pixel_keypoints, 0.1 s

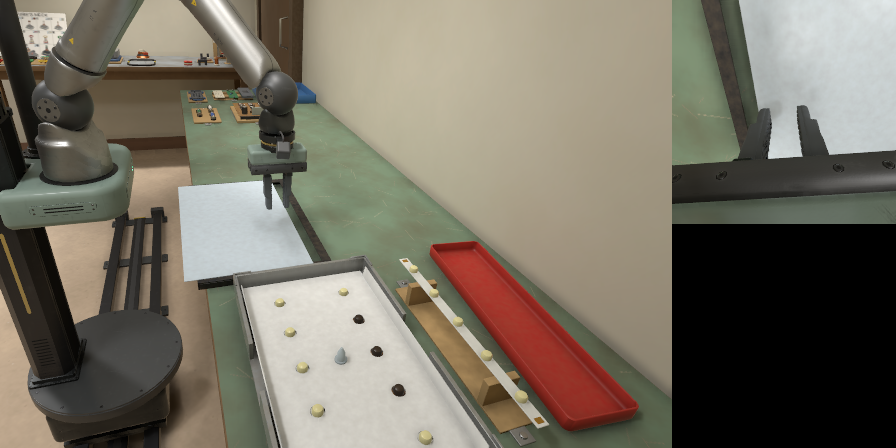R -123 -46 905, -6 87 48, -94 11 -31, 26. Base. Camera 461, 6 -87 -48

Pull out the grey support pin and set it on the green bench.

R441384500451464500430467500 B500496500
